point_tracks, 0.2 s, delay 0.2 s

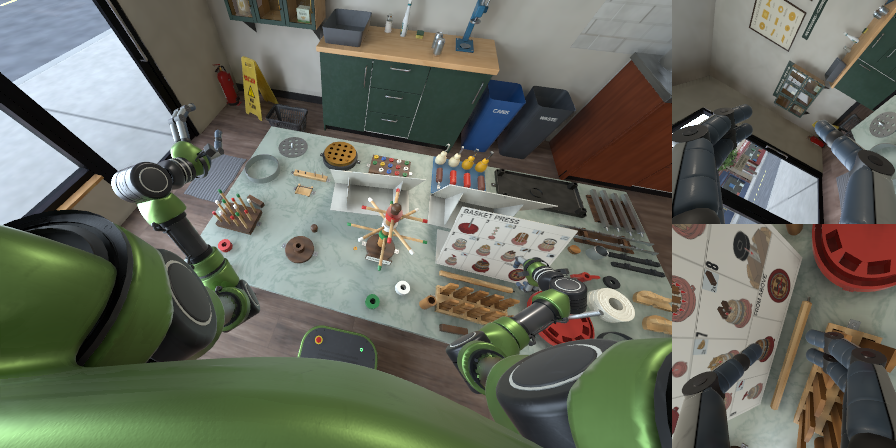R 690 192 842, 28 28 92, 11 94 -32, 48, tips 0 -33 145, 12 32 146, -12 32 146. L -348 -264 590, 4 -93 37, 41 35 84, 69, tips 0 44 146, 12 -43 147, -12 -43 147. Base. Camera 1009, 0 -50 -86
0: (535.9, 271.3, 0.732)
1: (515.4, 264.9, 0.853)
2: (522.1, 283.3, 0.831)
3: (0.000, -0.033, 0.145)
4: (0.012, 0.032, 0.146)
5: (-0.012, 0.032, 0.146)
10: (190.2, 160.4, 0.547)
11: (217.2, 134.3, 0.628)
12: (186.4, 109.5, 0.553)
13: (0.000, 0.044, 0.146)
14: (0.012, -0.043, 0.147)
15: (-0.012, -0.043, 0.147)
base: (0.000, 0.000, 0.000)

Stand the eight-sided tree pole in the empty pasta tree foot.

0: (526.8, 266.7, 0.760)
1: (506.4, 264.0, 0.882)
2: (511.1, 281.8, 0.856)
4: (0.012, 0.032, 0.147)
5: (-0.012, 0.032, 0.147)
10: (190.5, 160.1, 0.548)
11: (217.4, 134.1, 0.629)
12: (186.8, 109.4, 0.554)
14: (0.012, -0.042, 0.147)
15: (-0.012, -0.042, 0.147)
